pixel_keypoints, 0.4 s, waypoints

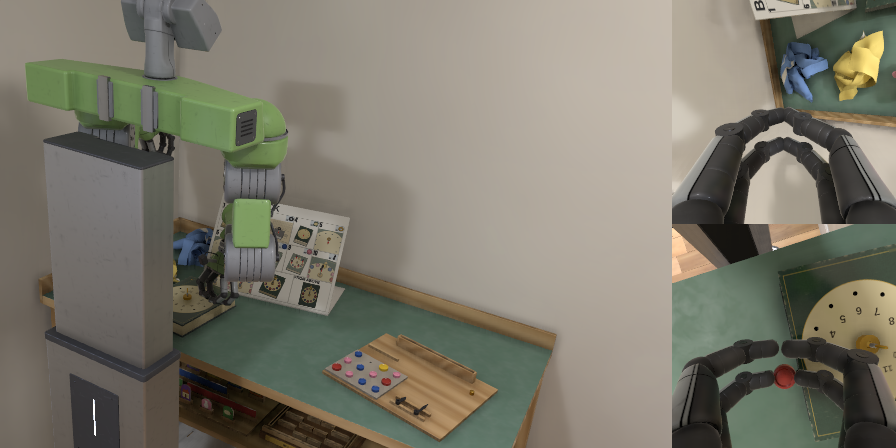R -346 220 1895, -31 94 11, -73 -31 61, 2, tips 18 -12 126, 18 6 124, -18 18 129, -18 -18 129. L -529 -218 2079, 16 63 76, -59 68 -45, 0, tips 19 4 146, 18 -5 145, -18 -5 146, -18 4 146. Base. Camera 1816, 9 -92 -37

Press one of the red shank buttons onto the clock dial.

R376555508365617508360611511t500500500i500500501m500486493r500514493 L313349500t500470480i500539471m500539470r500461470 B500500500
